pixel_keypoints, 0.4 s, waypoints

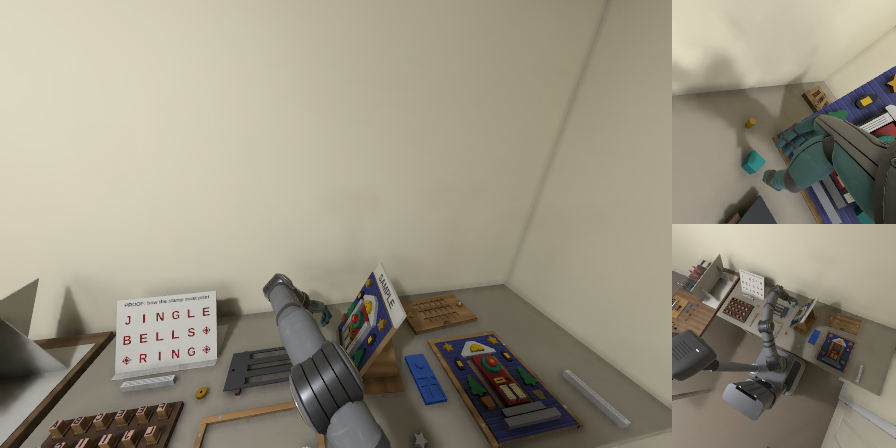R -63 323 721, 0 92 39, 90 -16 39, 31, tips 13 17 104, 20 61 105, 5 61 105. Base. Camera 642, 0 -92 -39

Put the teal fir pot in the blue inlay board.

R477609526473655528485649522t500500500i500500500m500500500 B500500500
